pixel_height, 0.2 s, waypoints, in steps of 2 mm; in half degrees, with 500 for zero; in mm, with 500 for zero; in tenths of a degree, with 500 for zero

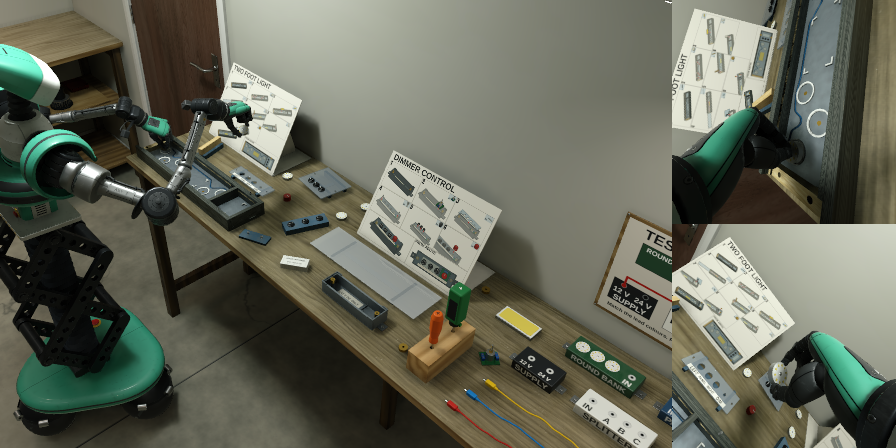R -289 1070 1843, 28 94 21, 43 -32 85, 20, tips 15 22 124, 15 69 125, 7 45 63, -10 43 56, -22 42 51. L -638 1311 2119, 3 94 34, -100 1 5, 0, tips 14 -43 125, 16 -52 125, 7 -44 72, -10 -40 64, -21 -39 58. Base. Camera 2232, 1 62 78, 100 -2 0

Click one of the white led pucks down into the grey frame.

R242127581500500500485t500512498i502489497m500499500r500500500l500500500 L164148453500500500500t501496498i501503499m500500497r500500497l501499497 B500500500
